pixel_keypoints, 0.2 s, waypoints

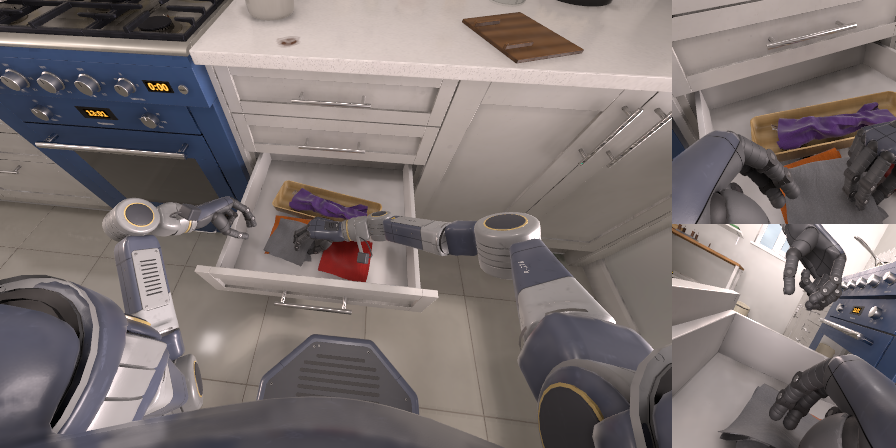R -93 72 755, -58 53 62, -81 -46 -37, 25, tips 15 26 124, 24 67 126, 6 67 125, -10 40 66, -21 39 59. L -225 12 643, 49 55 68, -20 83 -53, 20, tips 15 -29 124, 23 -64 126, 6 -65 125, -10 -40 66, -22 -39 59. Base. Head 6 57. Camera 703, 0 -54 -84

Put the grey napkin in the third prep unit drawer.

R489503499472538497462530501t500501500i500499500m500499500r499500500l501500500 L371462500409514503413498497t500500500i500500499m500500499r500500501l500500500 B500500500
